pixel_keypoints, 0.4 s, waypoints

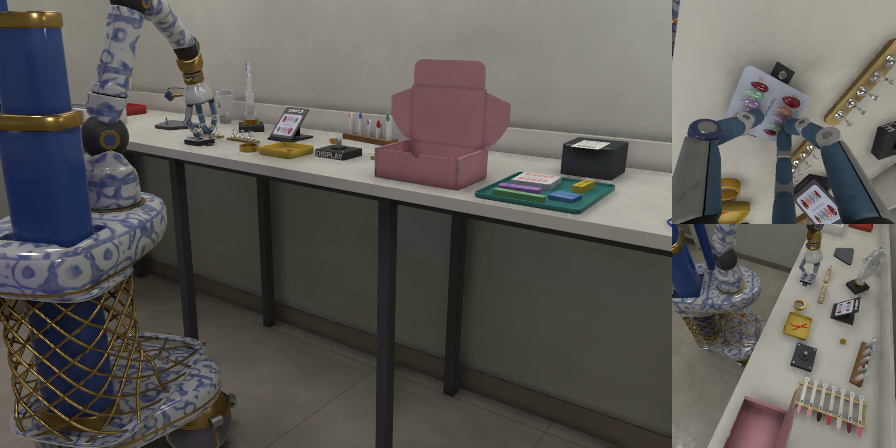R -398 -288 1954, 13 89 45, 60 -43 68, 19, tips 0 -35 146, 8 4 147, -7 4 147. Base. Camera 1153, -1 -95 -30

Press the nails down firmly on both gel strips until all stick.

R362301500366362501373357498t500499500i500500500m501500500
